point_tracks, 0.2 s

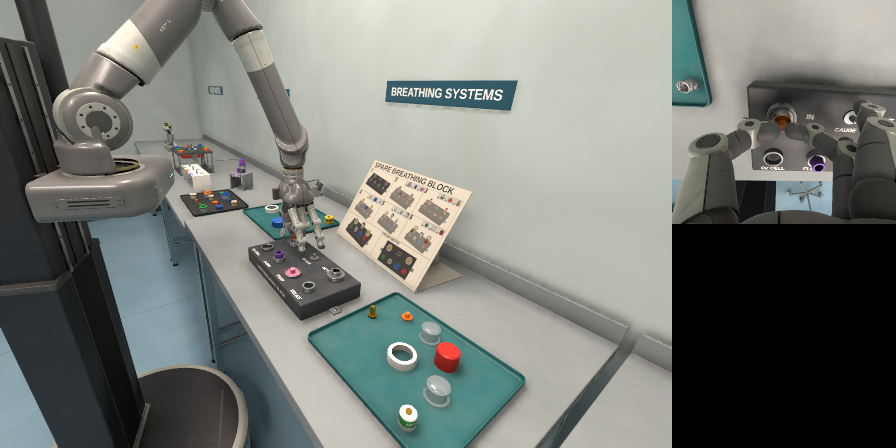R -125 31 956, -2 93 36, 59 30 -75, 4, tips 0 -17 158, 30 99 175, 0 11 160, -30 94 176. Base. Camera 487, 4 -92 -39
0: (293.0, 195.4, 0.913)
1: (292.1, 231.9, 0.965)
2: (296.0, 234.5, 0.947)
3: (0.000, -0.017, 0.158)
4: (0.030, 0.099, 0.175)
5: (0.000, 0.011, 0.160)
6: (-0.030, 0.094, 0.176)
base: (0.000, 0.000, 0.000)

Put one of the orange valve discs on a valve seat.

0: (292.9, 195.3, 0.913)
1: (292.4, 232.1, 0.963)
2: (295.6, 234.2, 0.948)
3: (0.000, -0.015, 0.158)
5: (0.000, 0.009, 0.160)
